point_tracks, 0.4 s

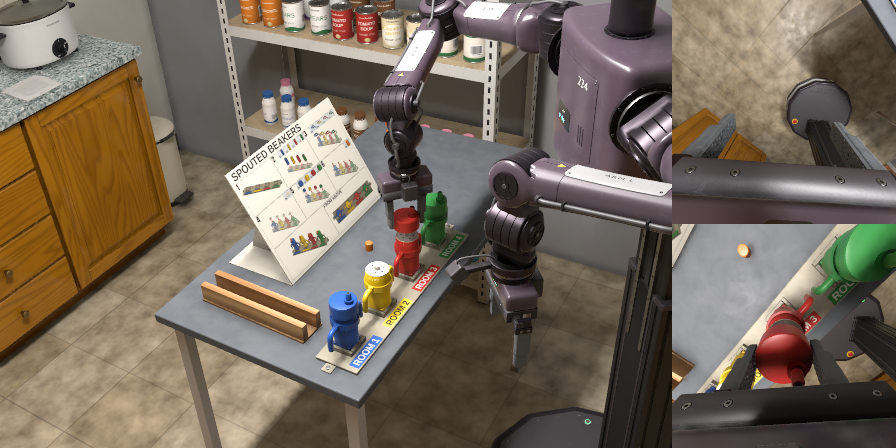R 155 -10 1766, 8 81 58, 97 -20 15, 59. L 271 171 1254, 8 81 58, -12 -57 81, 110. Base. Camera 1183, -8 -81 -58
0: (403.5, 172.5, 1.697)
1: (388.0, 222.0, 1.760)
2: (421.8, 214.9, 1.772)
10: (510.7, 272.1, 1.184)
11: (495.3, 304.4, 1.307)
12: (520.1, 360.4, 1.201)
base: (0.000, 0.000, 0.000)

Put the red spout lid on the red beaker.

0: (403.8, 178.8, 1.708)
1: (390.0, 227.4, 1.772)
2: (420.3, 221.1, 1.783)
10: (510.5, 272.3, 1.184)
11: (495.1, 304.6, 1.307)
12: (519.9, 360.6, 1.201)
